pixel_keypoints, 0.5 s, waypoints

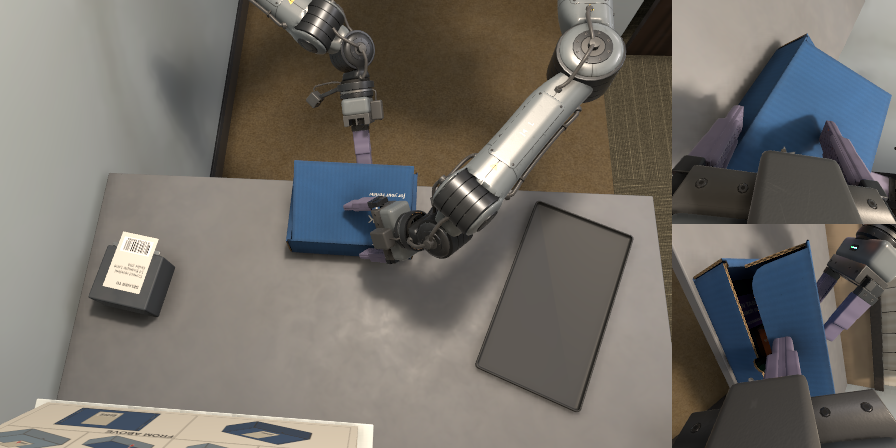R 56 -121 1092, 12 97 20, -16 22 -96, 0. L 47 11 1058, -61 -1 79, -31 -92 -25, 89. Base. Camera 1903, -6 -34 -94

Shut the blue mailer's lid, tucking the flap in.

R520321515528412515527414515 L571504505522459510532547500 B500500500
